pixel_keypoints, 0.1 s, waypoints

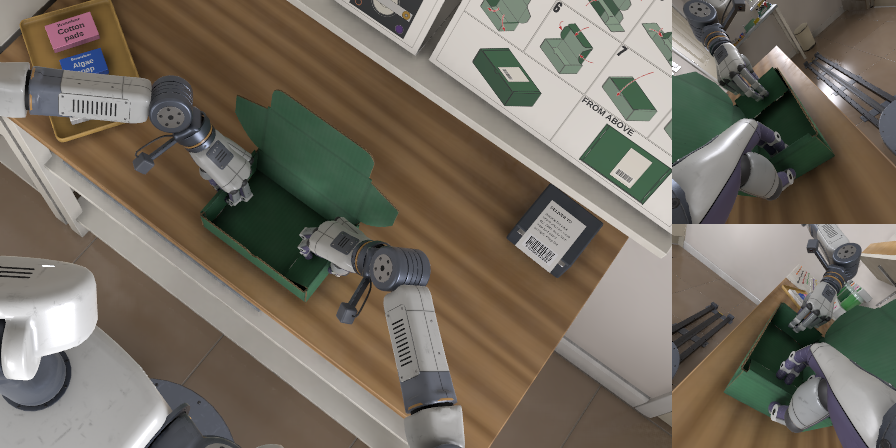R -24 62 1537, -17 25 95, -76 -65 3, 31, tips 15 23 124, 23 70 125, 6 70 124, -10 40 61, -21 40 56. L -195 -56 1581, -4 35 94, -82 -55 17, 4, tips 15 -36 123, 22 -55 123, 6 -56 123, -10 -44 55, -22 -42 51. Base. Camera 2385, 7 -34 -94

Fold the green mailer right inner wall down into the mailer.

R497528501492561501477540501t500504500i500500500m500498500r500501497l500501498 L385415507385452506394461506t502480492i499504498m499505498r500501501l500500501
